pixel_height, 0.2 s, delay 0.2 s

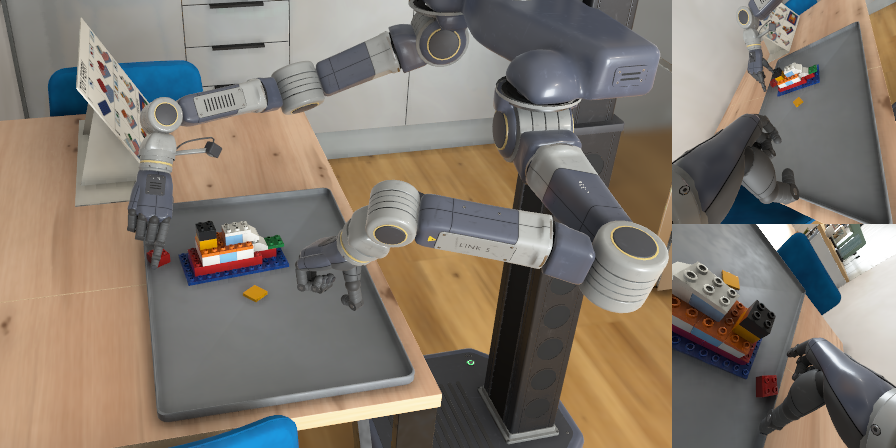R -318 860 1255, -20 98 -3, 16 0 -99, 73, tips 15 -13 123, 15 106 124, 6 44 75, -10 40 66, -21 39 60. L 9 765 982, 0 100 0, 76 0 -65, 26, tips 16 -19 106, 16 -75 107, 7 -43 74, -10 -40 66, -21 -40 59. Base. Camera 907, 1 54 84, 100 -2 0

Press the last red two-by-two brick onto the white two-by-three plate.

R155245045500506499478t500516502i500486502m500500499r500500500l500500500 L330297141500500500499t500500500i500500500m500500499r500500500l499500500
